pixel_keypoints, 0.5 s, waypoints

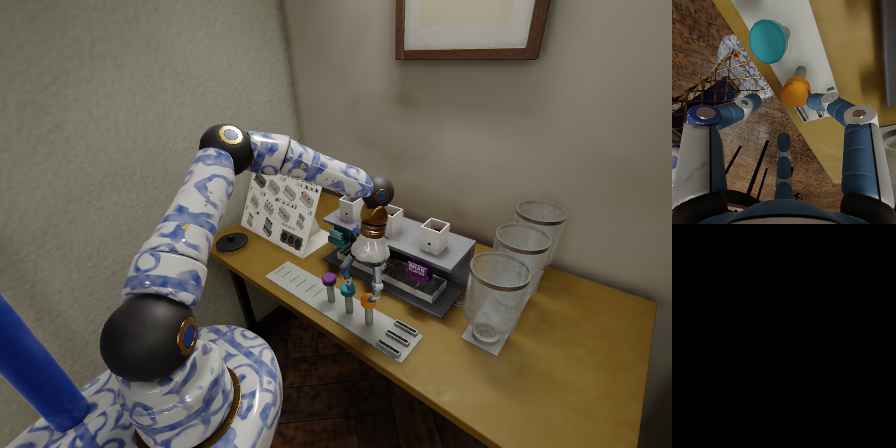R 75 161 833, -7 93 37, 98 14 -16, 59, tips 0 -37 147, 32 19 146, -32 19 147. Base. Camera 716, -8 -85 -52

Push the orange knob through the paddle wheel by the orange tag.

R536531515517591514545598515t500500500i500500500m500500500 B500500500
